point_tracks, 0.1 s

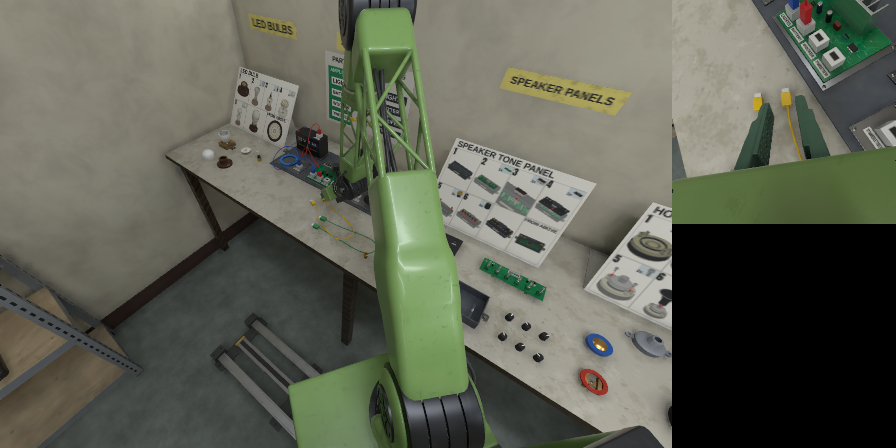R -39 -119 1109, -41 4 91, 82 -42 39, 29. Base. Camera 785, 0 -68 -74
0: (337.8, 188.4, 0.999)
1: (320.0, 195.5, 1.099)
2: (330.3, 190.9, 1.118)
base: (0.000, 0.000, 0.000)

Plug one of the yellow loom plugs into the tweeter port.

0: (336.7, 192.4, 1.022)
1: (318.2, 196.3, 1.119)
2: (328.3, 191.6, 1.138)
